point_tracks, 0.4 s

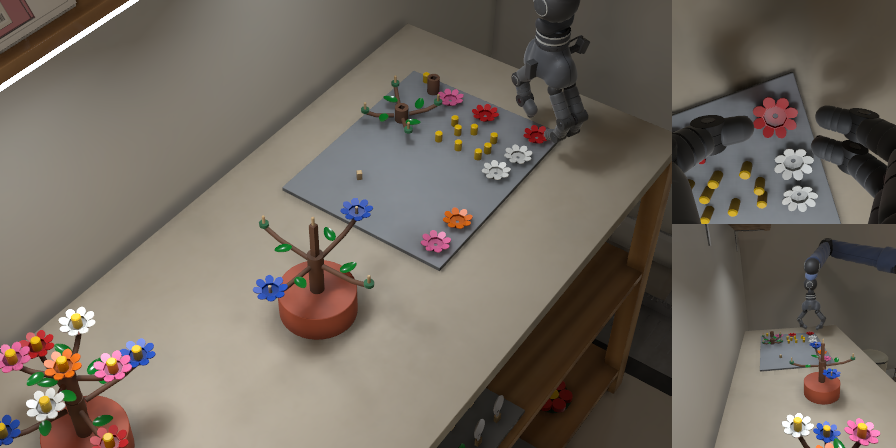R 382 -186 2060, 4 73 69, 50 58 -64, 52, tips 0 -38 163, 15 37 164, -15 37 164. Base. Camera 1390, -3 -70 -71
0: (548.4, 68.5, 1.978)
1: (530.7, 111.9, 2.083)
2: (555.2, 132.4, 2.037)
3: (0.000, -0.038, 0.163)
4: (0.015, 0.037, 0.164)
5: (-0.015, 0.037, 0.164)
base: (0.000, 0.000, 0.000)

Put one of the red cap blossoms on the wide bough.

0: (542.9, 75.5, 1.993)
1: (525.6, 118.2, 2.099)
2: (549.8, 138.7, 2.052)
3: (0.000, -0.039, 0.162)
